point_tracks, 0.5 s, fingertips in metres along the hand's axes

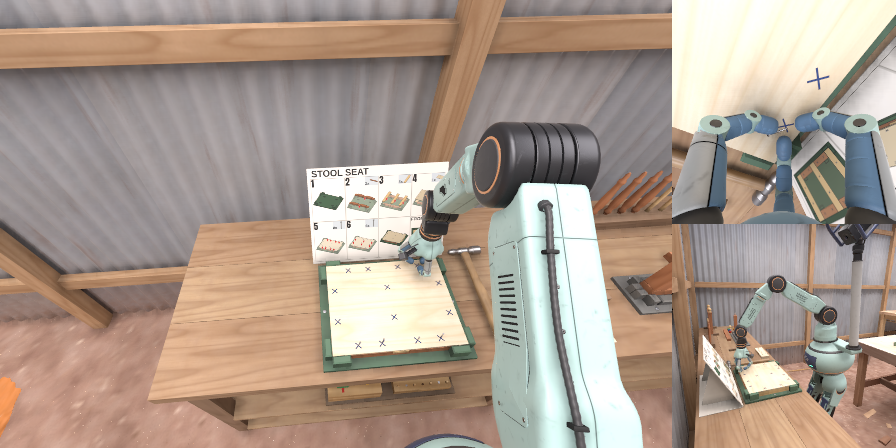R 248 124 884, 0 67 75, -8 -74 66, 20, tips 0 -16 133, 19 11 133, -14 8 132. Base. Head -5 48. Camera 1564, 0 -67 -74
0: (426.5, 239.4, 0.794)
1: (418.8, 269.7, 0.871)
2: (415.3, 258.7, 0.897)
3 thumb: (0.000, -0.016, 0.133)
4 index: (0.019, 0.011, 0.133)
5 middle: (-0.014, 0.008, 0.132)
base: (0.000, 0.000, 0.000)
head: (-0.086, 0.839)

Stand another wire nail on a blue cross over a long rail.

0: (426.4, 239.2, 0.794)
1: (418.7, 269.1, 0.871)
2: (415.5, 259.2, 0.895)
4 index: (0.014, 0.008, 0.133)
